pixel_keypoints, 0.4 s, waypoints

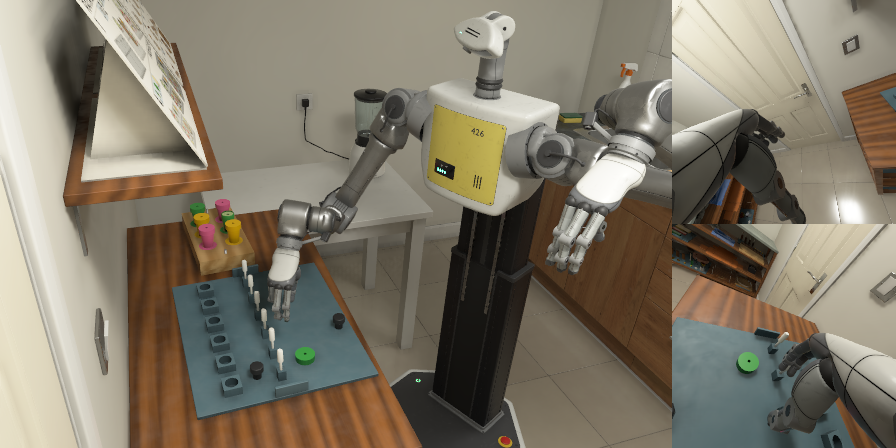R -122 210 1503, -3 87 49, -25 47 -85, 61, tips 12 12 134, 26 90 136, 7 89 135, -11 43 71. L 375 33 921, -2 87 50, 73 -33 60, 104, tips 9 10 133, 25 -112 135, 7 -113 135, -11 -113 131. Base. Camera 1901, 2 -87 -49

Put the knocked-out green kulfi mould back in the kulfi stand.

R469619474471663474466692476t500500500i500500500m500500500r500500500 L756426500 B500500500
